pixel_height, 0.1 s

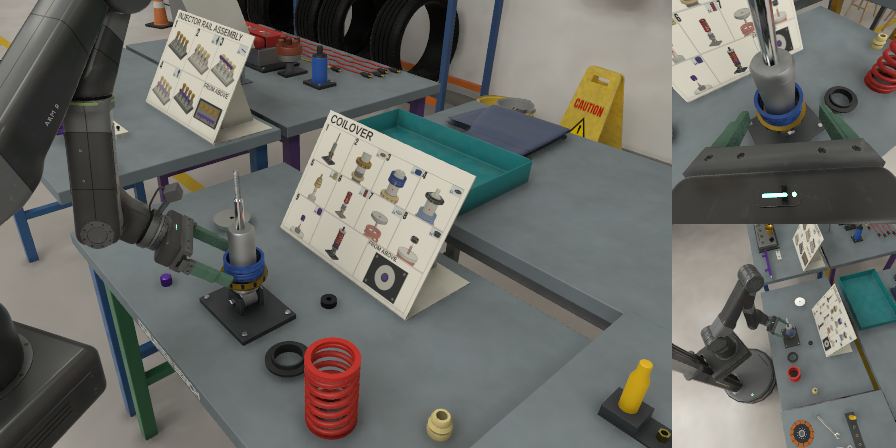R -191 598 835, 80 57 16, 20 0 -98, 100. Base. Camera 724, 1 52 85, 100 -2 0

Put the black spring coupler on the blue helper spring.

R201275121499493501508 B500500500
